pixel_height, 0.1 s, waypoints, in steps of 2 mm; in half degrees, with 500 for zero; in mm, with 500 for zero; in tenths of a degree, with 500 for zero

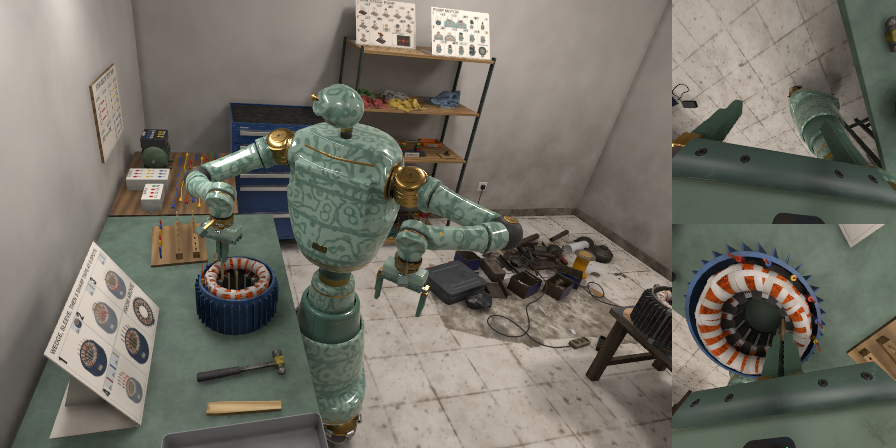R -267 778 1101, 0 100 0, -96 0 28, 3. L 251 732 900, 0 100 1, -87 -1 49, 110. Base. Camera 1772, 6 49 87, 99 -11 0

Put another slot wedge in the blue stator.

R222258492500500500497 L397302520500500499500 B500500500
